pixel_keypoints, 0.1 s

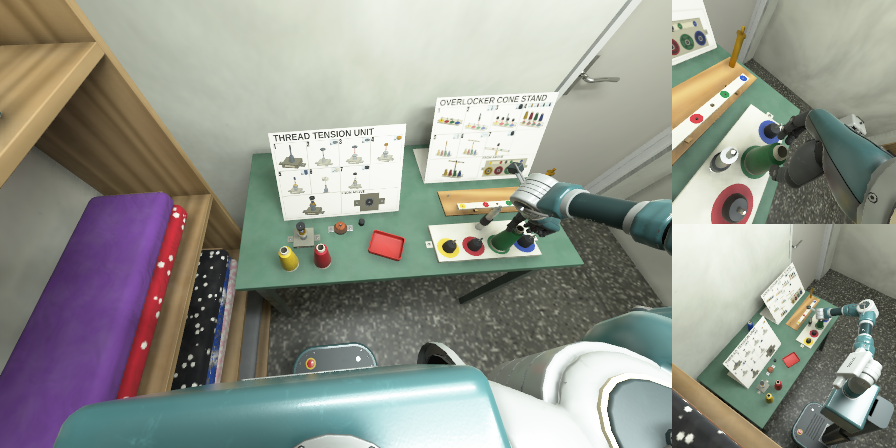R 544 11 714, 1 50 87, 100 -7 3, 41, tips 15 18 125, 24 74 126, 6 74 126, -11 43 56, -22 42 51. Base. Head -5 60. Camera 758, 0 -50 -87

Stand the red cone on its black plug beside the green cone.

R715459449670498456694495457t500495500i500506500m500506500r500499503l500499503 B500500500 E500499
